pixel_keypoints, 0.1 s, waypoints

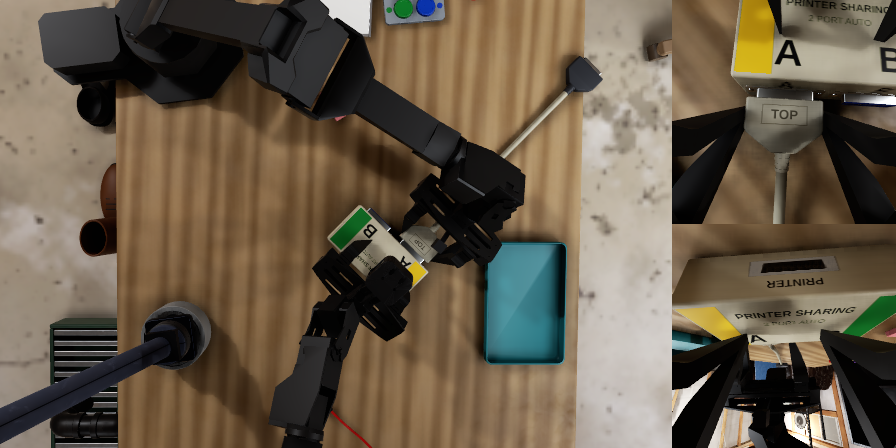R 74 55 826, 45 -50 74, -71 -70 -4, 66. L 137 28 864, -41 35 84, -71 -70 -5, 61. Camera 881, 2 3 -100

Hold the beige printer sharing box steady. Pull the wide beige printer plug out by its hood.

R513624500568582500526521500 L631483500567500500601550500
